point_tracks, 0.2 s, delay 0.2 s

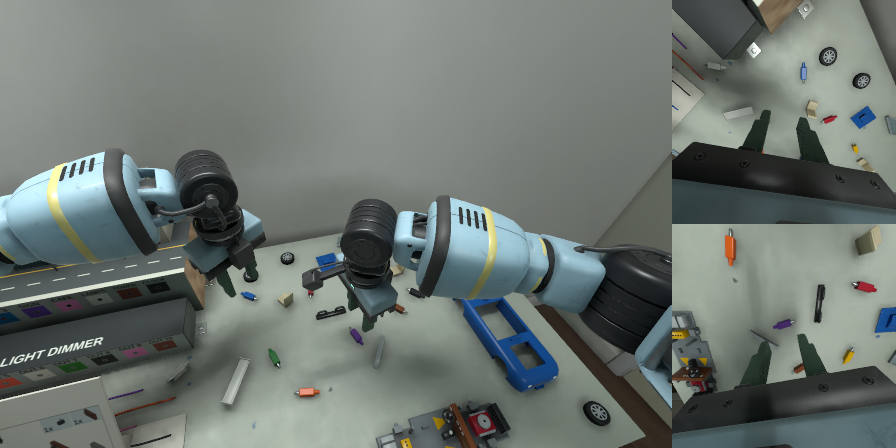R 45 165 547, 0 74 68, -48 -60 64, 38. L -169 101 533, 0 74 68, 63 -53 57, 38. Base. Head 0 42. Camera 574, 0 -74 -67
0: (364.3, 272.2, 0.465)
1: (368.6, 326.3, 0.528)
2: (351.6, 301.0, 0.566)
10: (222.4, 231.3, 0.452)
11: (252.5, 269.7, 0.550)
12: (226.2, 290.4, 0.517)
base: (0.000, 0.000, 0.000)
head: (0.002, 0.734)

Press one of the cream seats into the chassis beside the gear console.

0: (364.8, 272.3, 0.465)
1: (368.9, 326.4, 0.528)
2: (351.9, 301.1, 0.565)
10: (222.8, 231.3, 0.452)
11: (252.8, 269.7, 0.550)
12: (226.6, 290.4, 0.517)
base: (0.012, 0.036, -0.054)
